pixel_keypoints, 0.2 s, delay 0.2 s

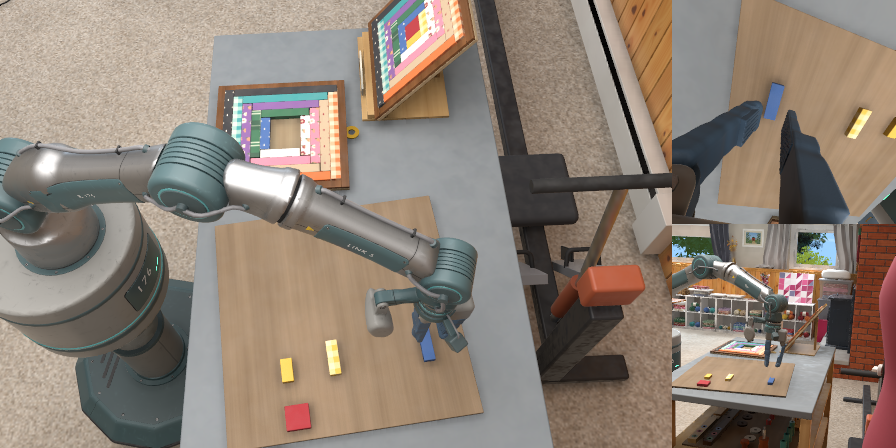R 152 190 1116, -3 49 87, -99 10 -10, 28. Base. Camera 1163, -4 -48 -88

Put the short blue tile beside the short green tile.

R596623504597659503571663504
